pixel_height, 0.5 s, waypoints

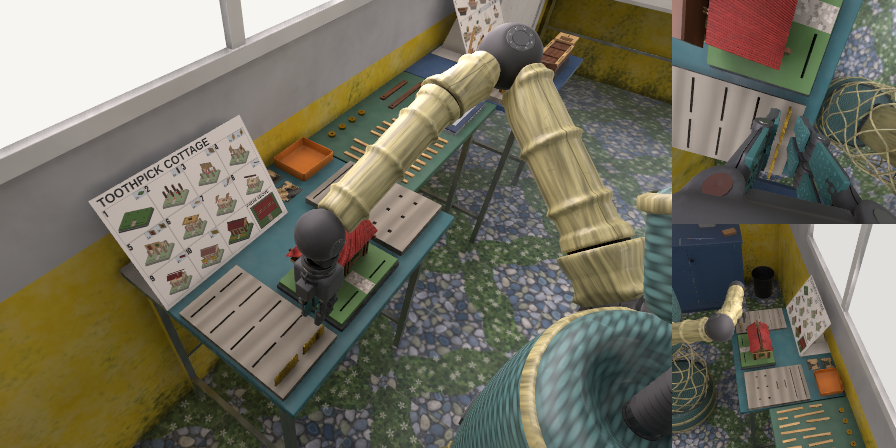R -15 768 492, -2 100 2, 80 3 -61, 21. Camera 890, 2 72 69, 100 -3 0

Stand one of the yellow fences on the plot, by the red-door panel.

R316326069498500498500
